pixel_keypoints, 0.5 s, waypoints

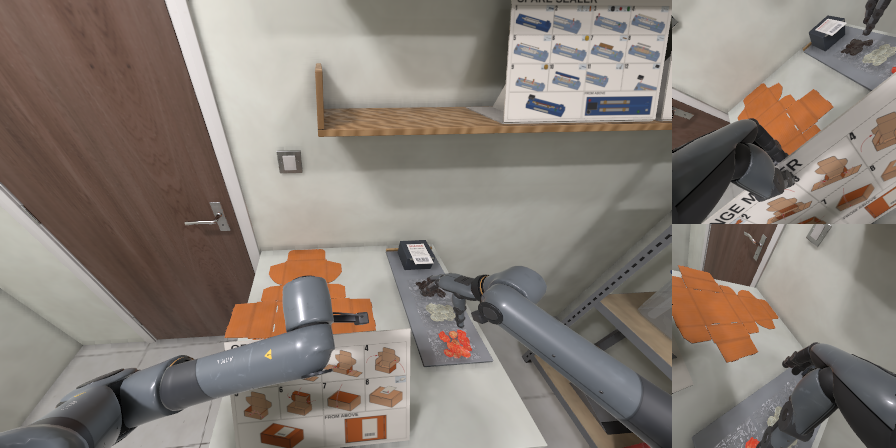R 297 227 645, 0 79 62, -48 -54 69, 96, tips 17 -13 122, 29 106 123, 6 107 125, -18 107 121. L -34 269 526, 1 94 34, 7 34 -94, 0, tips 17 -39 123, 24 -51 125, 6 -53 124, -13 -53 122. Base. Head 8 38. Camera 1586, 0 -79 -62

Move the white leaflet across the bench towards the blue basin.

R618579499t500500500i500500500m500500500r500500500 L482607493484677496484666496t505469484i498520490m500508496r500506498
